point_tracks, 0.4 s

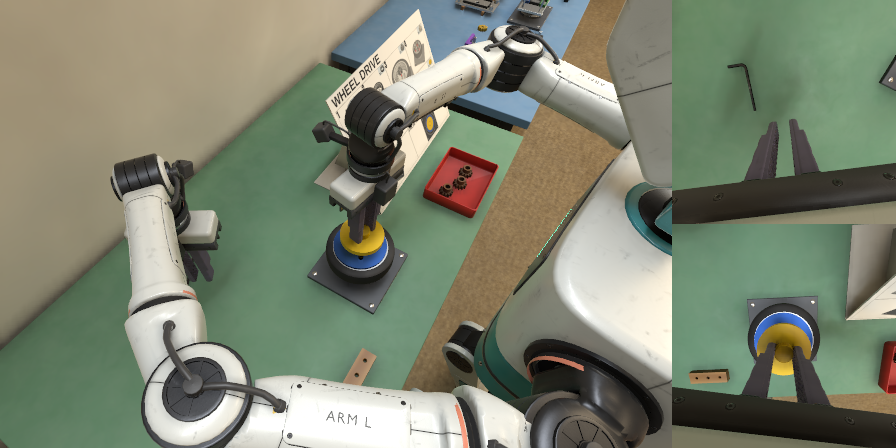R 50 10 705, 0 57 82, 68 -60 42, 27. L -252 92 710, -1 57 82, 100 -1 2, 18. Base. Camera 730, 0 -57 -82
0: (366.2, 186.5, 0.607)
1: (353.4, 236.3, 0.696)
2: (369.9, 220.9, 0.715)
10: (178.5, 237.3, 0.612)
11: (210.0, 272.1, 0.710)
12: (189.7, 272.4, 0.710)
base: (0.000, 0.000, 0.000)

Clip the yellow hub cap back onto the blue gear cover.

0: (364.3, 193.2, 0.622)
1: (356.7, 236.7, 0.716)
2: (363.6, 230.2, 0.724)
10: (178.6, 237.3, 0.612)
11: (210.1, 272.0, 0.710)
12: (189.7, 272.4, 0.710)
